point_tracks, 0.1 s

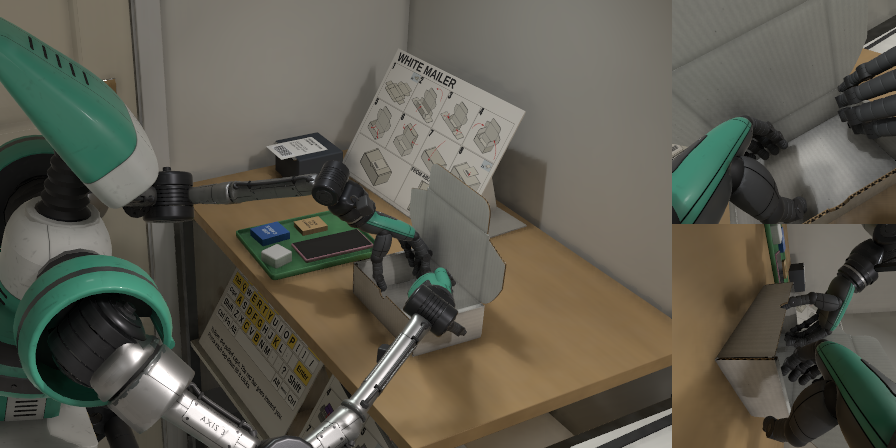R 188 154 1710, 56 40 73, -46 -58 67, 53, tips 15 13 124, 21 81 125, 4 82 125, -13 84 122, -28 84 109. L 118 99 1819, 13 96 25, -93 20 -31, 63, tips 15 -8 124, 21 -86 125, 4 -86 125, -12 -86 122, -27 -87 109. Base. Camera 1834, 2 -88 -48
0: (411.6, 290.2, 1.623)
1: (459.7, 329.8, 1.685)
2: (436.3, 301.7, 1.734)
3: (0.015, 0.013, 0.124)
4: (0.021, 0.081, 0.125)
5: (0.004, 0.082, 0.125)
6: (-0.013, 0.084, 0.122)
7: (-0.028, 0.084, 0.109)
10: (393.8, 213.5, 1.789)
11: (380.1, 283.7, 1.806)
12: (422.3, 273.5, 1.832)
13: (0.015, -0.008, 0.124)
14: (0.021, -0.086, 0.125)
15: (0.004, -0.086, 0.125)
16: (-0.012, -0.086, 0.122)
17: (-0.027, -0.087, 0.109)
base: (0.000, 0.000, 0.000)

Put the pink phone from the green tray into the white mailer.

0: (416.5, 260.1, 1.610)
1: (458.3, 315.5, 1.660)
2: (438.0, 284.3, 1.719)
3: (0.015, 0.009, 0.124)
4: (0.021, 0.085, 0.125)
5: (0.004, 0.085, 0.125)
6: (-0.012, 0.085, 0.122)
7: (-0.028, 0.087, 0.109)
10: (387.9, 188.3, 1.786)
11: (373.9, 259.0, 1.799)
12: (415.2, 250.1, 1.826)
13: (0.015, -0.009, 0.124)
14: (0.021, -0.085, 0.125)
15: (0.004, -0.085, 0.125)
16: (-0.012, -0.085, 0.122)
